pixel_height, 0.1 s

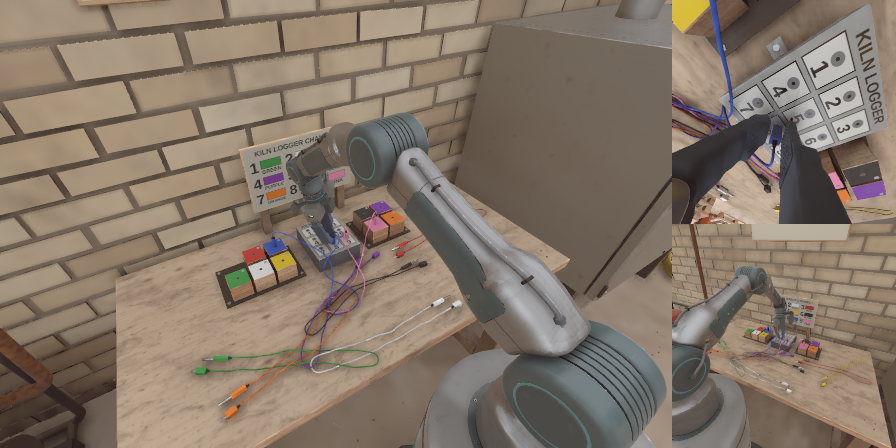R -38 674 752, 25 97 -3, 30 -4 95, 19. Base. Camera 760, -2 64 77, 100 3 0

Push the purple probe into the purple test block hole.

R329225121501497499500 B500500500
